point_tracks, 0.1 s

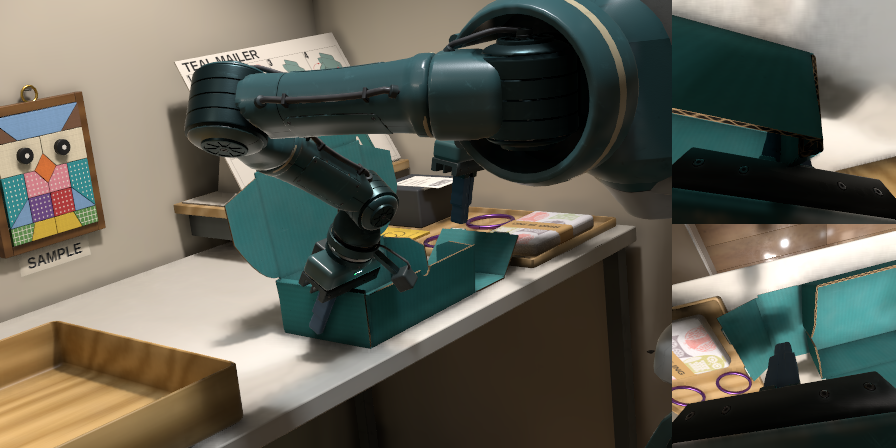R 190 -14 1648, -7 96 29, -66 17 -73, 0. L -18 133 1475, -28 78 55, -66 26 -71, 9. Base. Camera 1273, -12 -97 -23
0: (466.9, 137.3, 1.613)
1: (462.4, 212.8, 1.655)
2: (454.9, 214.9, 1.640)
10: (347.1, 252.8, 1.409)
11: (314.7, 323.4, 1.465)
12: (328.7, 316.6, 1.485)
base: (0.000, 0.000, 0.000)

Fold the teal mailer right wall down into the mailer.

0: (474.9, 136.1, 1.655)
1: (468.4, 210.7, 1.691)
2: (461.2, 212.1, 1.676)
10: (345.6, 263.0, 1.410)
11: (316.0, 332.2, 1.470)
12: (325.7, 327.4, 1.484)
